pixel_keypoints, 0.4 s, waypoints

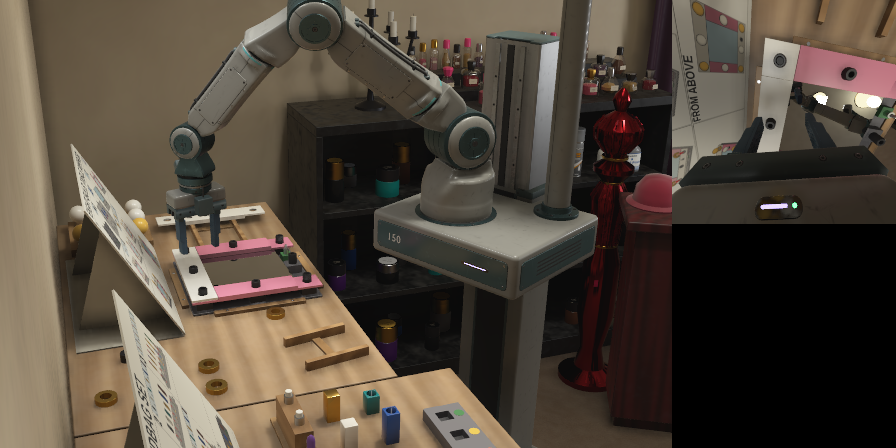R -281 41 1731, 0 93 38, 83 -21 52, 60. Base. Camera 760, 0 -93 -37

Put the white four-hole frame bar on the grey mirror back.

R369411560361499553383481564 B500500500
